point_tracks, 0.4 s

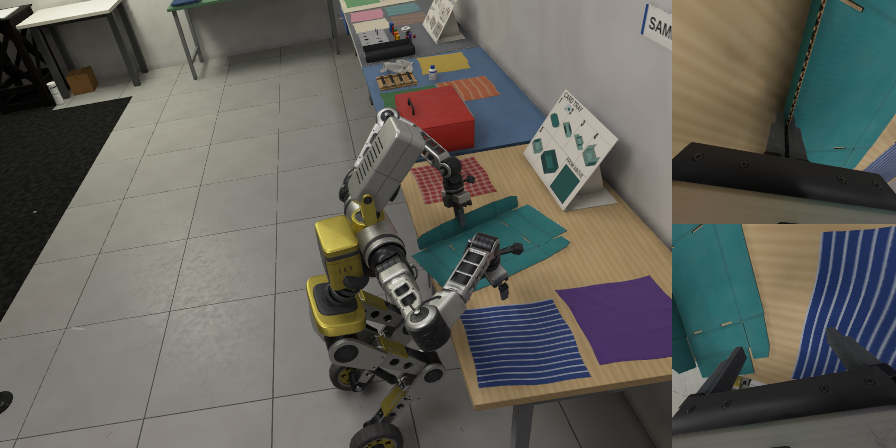R 448 163 1528, 32 51 80, 43 68 -60, 110. L 441 -4 1865, 27 90 34, 36 24 -90, 2. Base. Camera 2006, -15 -79 -59
0: (486.8, 260.7, 1.432)
1: (477.2, 263.0, 1.567)
2: (504.4, 296.5, 1.489)
10: (454.0, 190.6, 1.824)
11: (462.2, 222.7, 1.855)
12: (458.6, 221.2, 1.875)
base: (0.000, 0.000, 0.000)

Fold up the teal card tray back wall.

0: (498.3, 266.4, 1.422)
1: (487.3, 259.8, 1.558)
2: (509.6, 298.9, 1.499)
10: (454.0, 190.8, 1.824)
11: (462.1, 222.9, 1.857)
12: (458.8, 221.5, 1.875)
